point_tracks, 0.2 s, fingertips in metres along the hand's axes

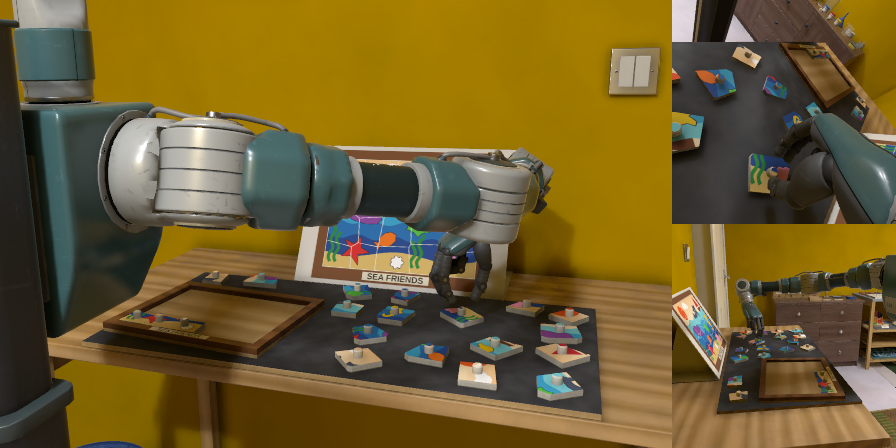R 212 117 1137, 2 98 22, -100 4 -7, 26, tips 15 26 125, 24 67 125, 6 67 125, -10 40 66, -22 39 59. Base. Camera 432, -2 -97 -23
0: (463.0, 223.0, 1.110)
1: (475.1, 292.3, 1.138)
2: (448.3, 293.5, 1.135)
3 thumb: (0.015, 0.026, 0.125)
4 index: (0.024, 0.067, 0.125)
5 middle: (0.006, 0.067, 0.125)
6 ring: (-0.010, 0.040, 0.066)
7 little: (-0.022, 0.039, 0.059)
base: (0.000, 0.000, 0.000)

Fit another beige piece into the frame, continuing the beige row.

0: (462.8, 222.6, 1.111)
1: (475.2, 291.8, 1.139)
2: (448.2, 293.1, 1.135)
3 thumb: (0.015, 0.026, 0.124)
5 middle: (0.006, 0.068, 0.125)
6 ring: (-0.010, 0.041, 0.066)
7 little: (-0.021, 0.040, 0.059)
